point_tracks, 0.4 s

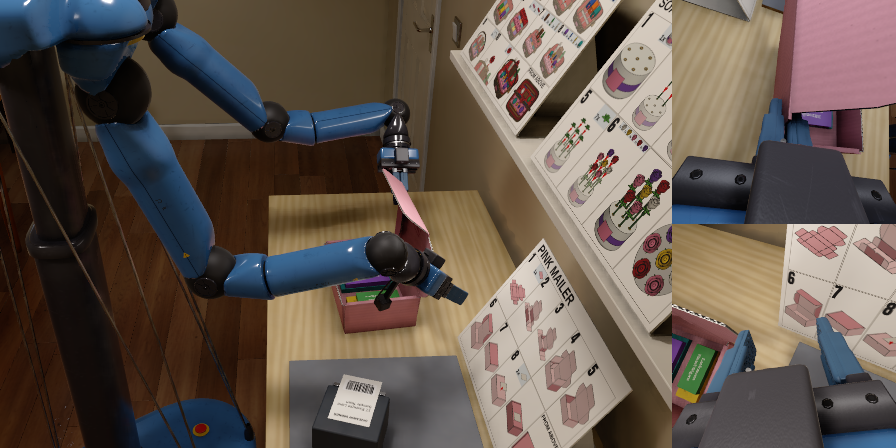R 220 126 1382, 59 33 73, 59 44 -68, 65. L 154 -61 1674, 3 96 -28, -99 -1 -16, 7. Base. Camera 1049, 1 -84 -54
0: (415.3, 269.3, 1.294)
1: (431.3, 275.8, 1.411)
2: (461.3, 297.3, 1.354)
10: (396.4, 151.2, 1.707)
11: (393.8, 197.6, 1.672)
12: (404.6, 197.8, 1.676)
base: (0.000, 0.000, 0.000)

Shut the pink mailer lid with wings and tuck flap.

0: (417.2, 268.0, 1.298)
1: (433.4, 274.7, 1.415)
2: (463.0, 296.2, 1.357)
10: (396.5, 151.6, 1.707)
11: (395.1, 198.0, 1.673)
12: (403.2, 198.2, 1.676)
